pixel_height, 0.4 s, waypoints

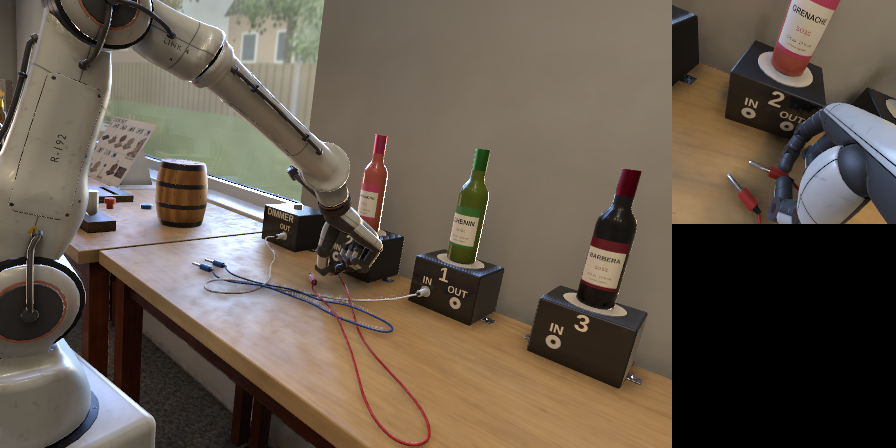R 40 323 927, -16 98 15, 80 4 60, 0, tips 24 54 153, 29 80 156, 9 64 89, -14 60 80, -31 60 72. Base. Camera 348, 3 21 98, 99 -13 0

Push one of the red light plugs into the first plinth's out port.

R359272063499553501500t504520489i500481489m500500500r500500500l501500500 B500500500
